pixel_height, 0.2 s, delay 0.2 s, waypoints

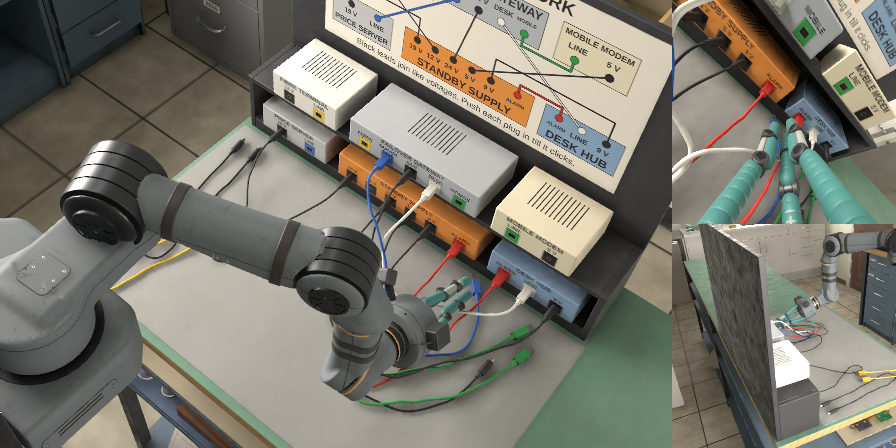R 251 1200 777, 64 34 69, 23 -94 26, 14. Base. Camera 1257, 3 80 60, 100 -4 0

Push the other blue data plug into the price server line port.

R454298062501485500514 B500500500
